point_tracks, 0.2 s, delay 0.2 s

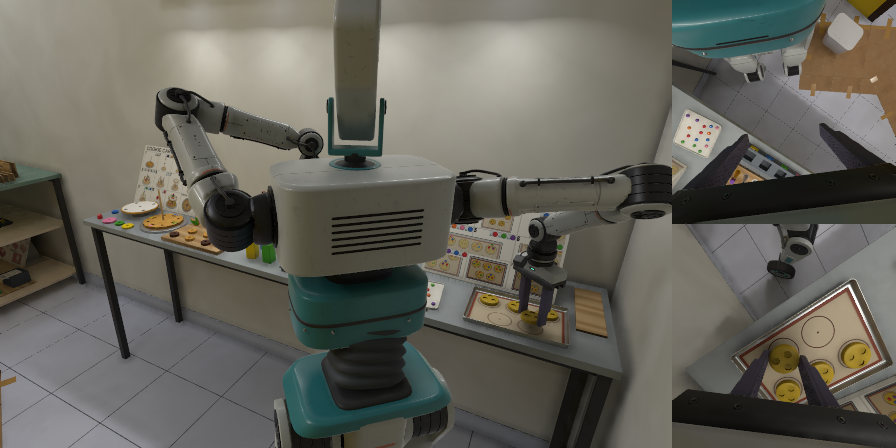R 537 249 1110, 7 92 40, -36 -35 86, 54. L -67 41 1078, -1 93 38, -96 10 -25, 128. Base. Camera 688, 1 -93 -38
0: (536.9, 276.0, 1.062)
1: (542.0, 321.4, 1.078)
2: (520.9, 306.7, 1.142)
10: (309.2, 195.6, 1.033)
11: (282.2, 241.6, 1.059)
12: (336.7, 235.7, 1.097)
base: (0.000, 0.000, 0.000)

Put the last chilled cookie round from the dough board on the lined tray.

0: (536.8, 280.7, 1.067)
1: (541.2, 325.4, 1.084)
2: (521.3, 311.3, 1.145)
